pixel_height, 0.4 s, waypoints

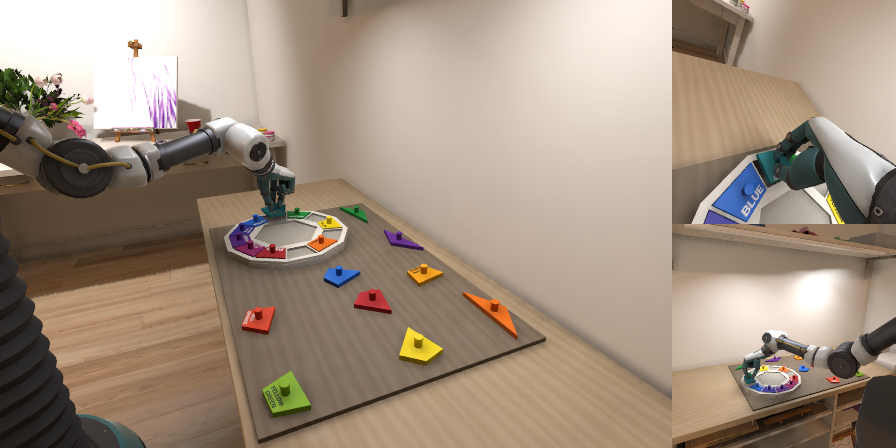R -172 344 944, -3 99 13, 39 -11 92, 5, tips 15 36 124, 24 54 126, 7 58 125, -10 40 64, -22 39 58. Base. Camera 407, -1 39 92, 100 3 0

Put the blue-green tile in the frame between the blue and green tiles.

R273205060500500500497t500502499i500499500m500499500r500500500l500500500 B500500500
